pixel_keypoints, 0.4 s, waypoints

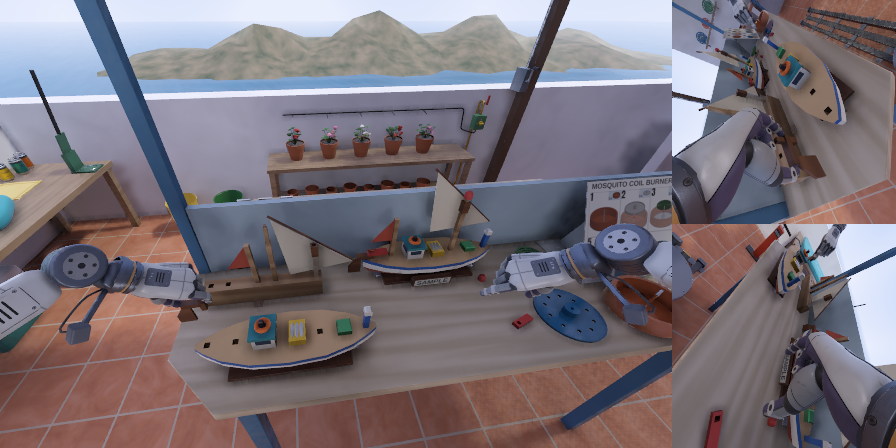R 391 158 614, 2 53 85, -100 -2 4, 60, tips 15 -4 124, 15 98 125, 7 44 74, -10 40 66, -22 39 59. L -324 174 605, -4 53 85, -99 9 -11, 32, tips 15 -15 125, 15 -81 125, 7 -43 74, -10 -40 66, -20 -35 60. Base. Camera 640, 0 -79 -61

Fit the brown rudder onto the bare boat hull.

R702572501688602501650601501t500500500i500500500m500500500r500500500l501499499 L324640383342662403366658402t500498500i500501500m500500500r500500499l500500500 B500500500
